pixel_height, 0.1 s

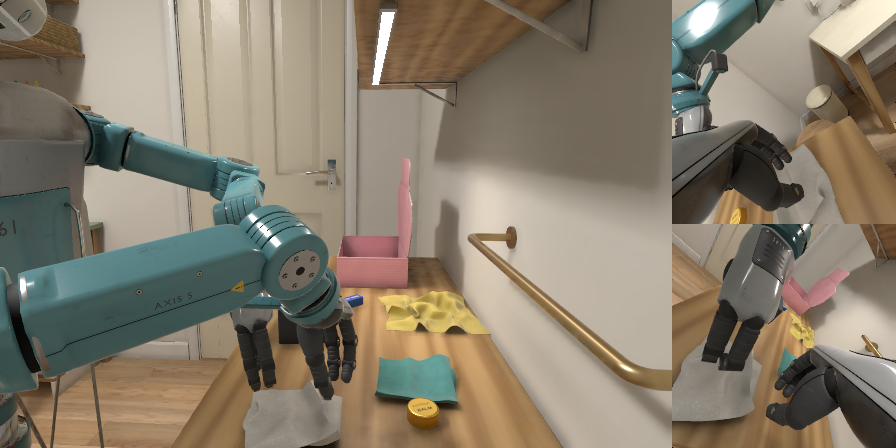R -5 284 457, 11 99 0, 35 -4 93, 21, tips 15 29 125, 21 64 126, 4 65 125. L -108 300 502, 11 99 -1, -30 4 95, 32, tips 15 -23 124, 21 -70 125, 4 -71 125. Base. Camera 378, 0 19 98, 100 0 0

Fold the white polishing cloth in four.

R335374099500509501499t500500500i500500500m500500500 L257369077500481502501t500500500i500500500m500500500 B500500500
